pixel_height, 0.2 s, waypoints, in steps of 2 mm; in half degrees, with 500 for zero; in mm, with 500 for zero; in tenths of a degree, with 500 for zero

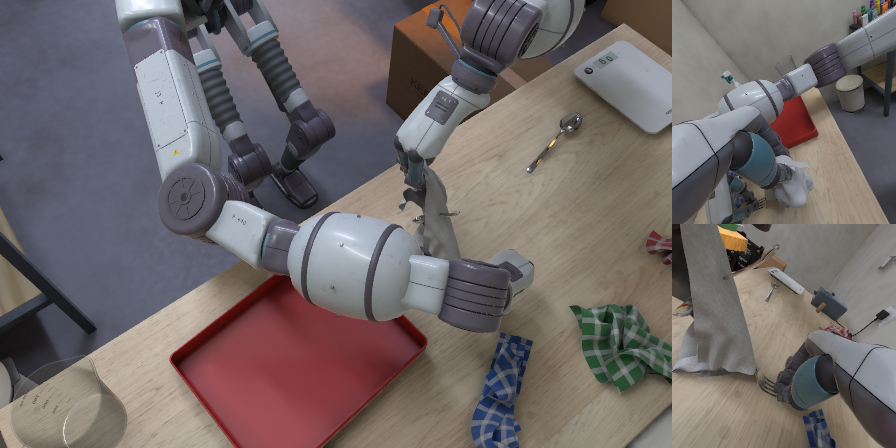R 258 920 386, 1 100 0, 80 -1 61, 0, tips 20 50 153, 31 58 153, 6 57 151. L 128 761 539, 0 100 -1, 64 0 77, 0, tips 19 -46 154, 30 -63 155, 5 -59 154. Base. Camera 1790, 0 87 50, 100 0 0

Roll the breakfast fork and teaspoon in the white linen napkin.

R483306421500500501500t506535484i497484492m500497499 L416170514t506462483i499524489m502510494 B500500500
